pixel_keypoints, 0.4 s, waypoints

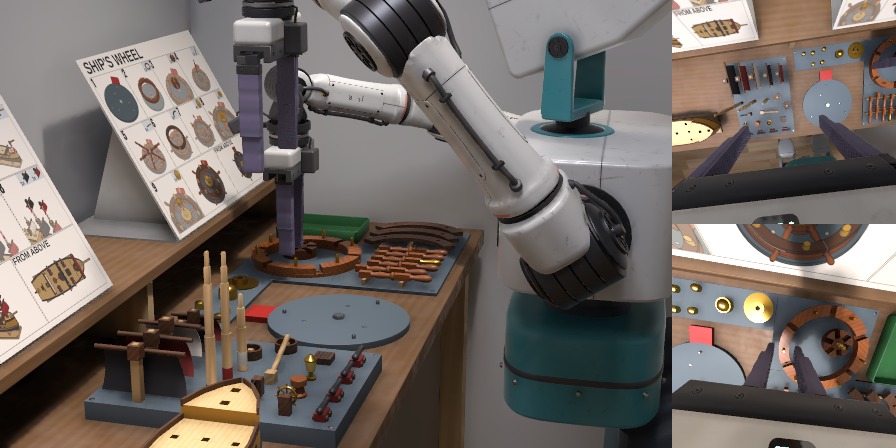R -73 32 1820, 1 96 27, 26 -27 93, 36. L -81 -92 1397, 1 96 28, 26 -27 93, 128. Base. Camera 584, -1 -96 -27

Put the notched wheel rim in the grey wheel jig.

R454456507450570507461555507 B500500500
